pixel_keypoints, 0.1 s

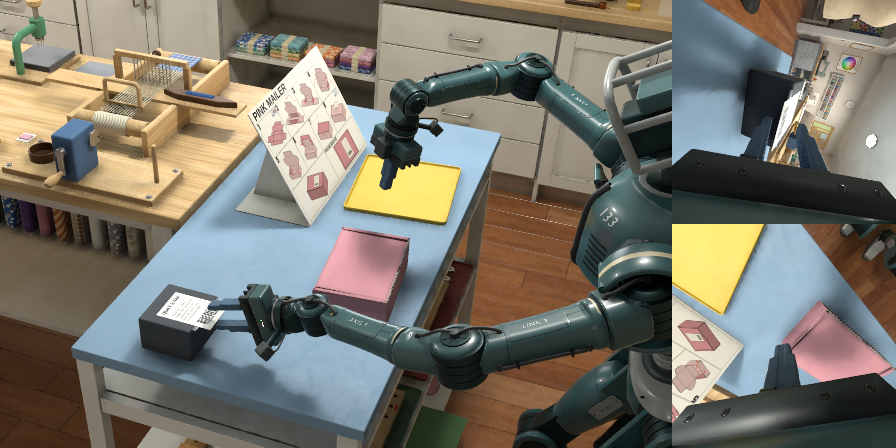R 107 -88 1965, -19 80 58, 57 57 -60, 0. L -221 172 1738, -90 4 44, -27 -85 -46, 34. Base. Camera 1199, 3 -83 -56

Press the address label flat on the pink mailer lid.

R561366500 L438634501380628504385641495 B500500500
